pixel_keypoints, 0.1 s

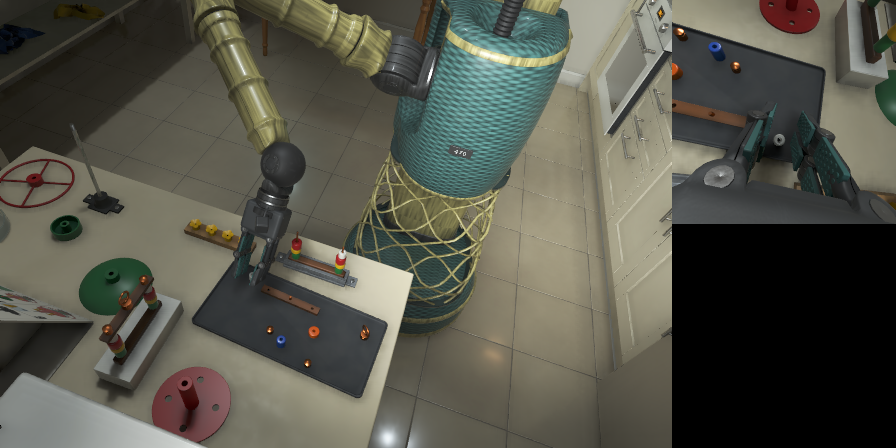R -177 96 918, -32 91 25, -91 -37 20, 31. Base. Camera 818, 11 -65 -75

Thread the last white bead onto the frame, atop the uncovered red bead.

R430493508425579508403565508 B500500500
